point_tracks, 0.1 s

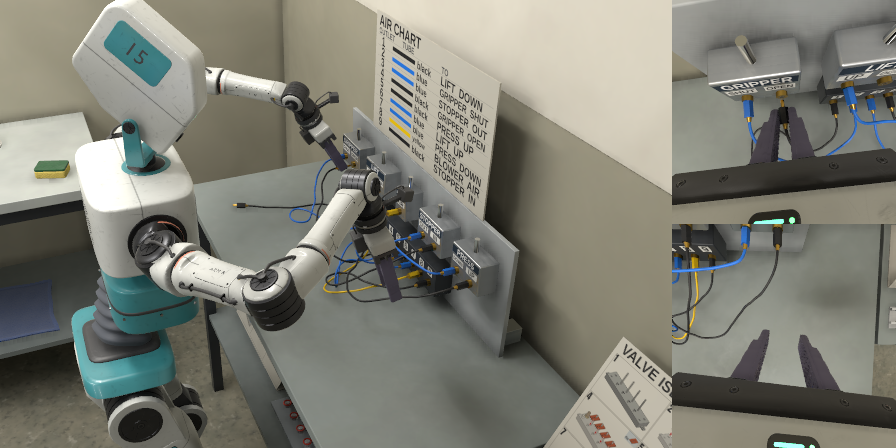R 113 130 1568, 26 78 57, 26 51 -82, 46. L 13 -168 2139, 45 63 63, 40 48 -78, 14. Base. Camera 2010, 1 -85 -52
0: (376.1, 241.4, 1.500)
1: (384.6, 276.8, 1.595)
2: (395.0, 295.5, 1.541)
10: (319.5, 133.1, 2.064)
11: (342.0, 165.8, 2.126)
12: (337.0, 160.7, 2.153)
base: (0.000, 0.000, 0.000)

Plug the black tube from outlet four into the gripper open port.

0: (376.1, 241.5, 1.499)
1: (384.5, 276.8, 1.595)
2: (394.9, 295.5, 1.541)
10: (319.4, 133.1, 2.064)
11: (340.9, 164.9, 2.131)
12: (338.0, 161.8, 2.147)
